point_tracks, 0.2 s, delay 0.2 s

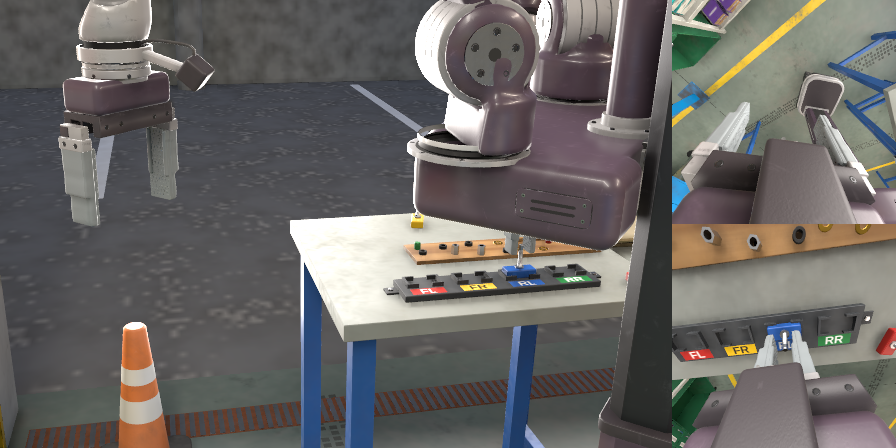R 325 37 1410, -1 94 34, 96 -9 26, 24. L -211 -26 804, -1 95 33, 53 -27 80, 94. Base. Camera 562, 1 -94 -33
0: (525.2, 179.0, 1.369)
1: (507.9, 245.4, 1.404)
2: (530.2, 243.1, 1.416)
10: (116.3, 77.3, 0.764)
11: (165.4, 184.1, 0.849)
12: (80.8, 211.9, 0.758)
base: (0.000, 0.000, 0.000)

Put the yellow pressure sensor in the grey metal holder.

0: (497.1, 152.5, 1.453)
1: (484.2, 217.2, 1.481)
2: (499.4, 212.5, 1.507)
10: (116.1, 77.6, 0.764)
11: (165.2, 184.4, 0.849)
12: (80.5, 212.3, 0.757)
